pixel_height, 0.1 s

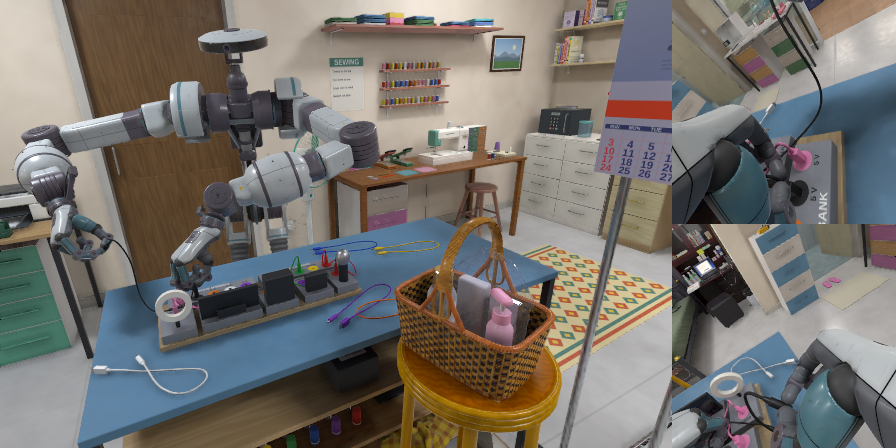R -612 382 882, 80 60 3, -14 23 -96, 0, tips 25 45 133, 27 69 135, 9 55 79. L -401 506 892, 5 100 -8, 54 4 84, 0, tips 24 -46 133, 27 -69 135, 9 -54 83. Base. Camera 576, -2 35 94, 100 4 0

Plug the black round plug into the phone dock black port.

R105251194t500505498i501493496m500500500 L195288070500500500510t500509500i498489500m500499506 B500500500
